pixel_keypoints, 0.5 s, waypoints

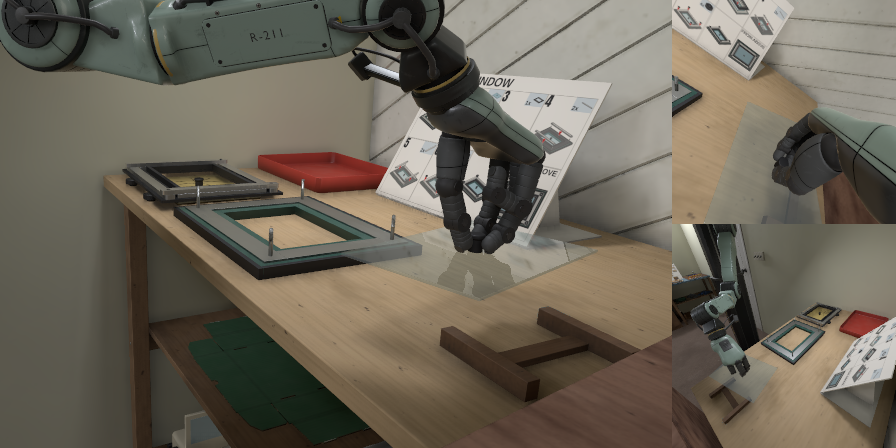R 153 12 679, -5 97 25, 90 -6 42, 7, tips 20 42 148, 31 68 150, 8 68 149, -13 50 68. Base. Camera 283, 5 -96 -26

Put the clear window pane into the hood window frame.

R582335623568483618578480620t501511497i499495498m500496498r500502499 B500500500
